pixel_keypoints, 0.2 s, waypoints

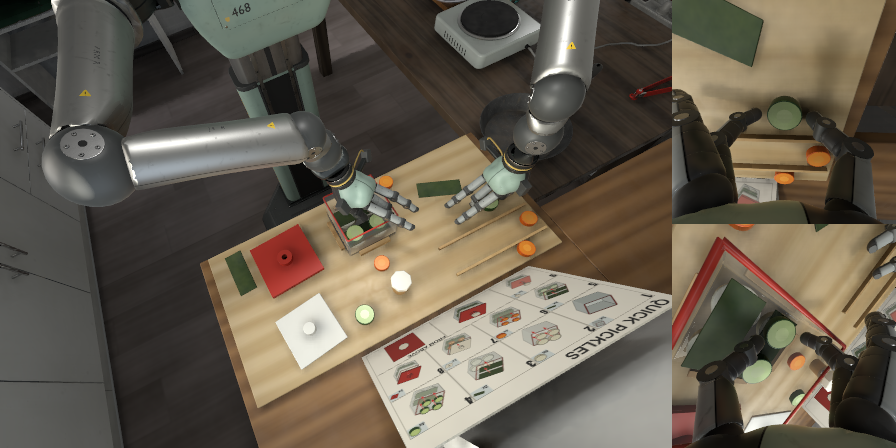R 89 -17 776, 51 50 70, 79 5 -61, 42, tips 0 -33 145, 23 91 138, 0 27 147, -23 96 135. L 366 -57 801, 5 44 90, 93 -35 12, 52, tips 0 36 145, 23 -100 131, 0 -34 147, -23 -100 131. Base. Camera 761, -10 -43 -90

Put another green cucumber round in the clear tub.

R513443500525487503550489497t500501500i500508495m500503500r500504496 L673419500666454500638471499t500500500i500498498m500500500r500497498 B500500500
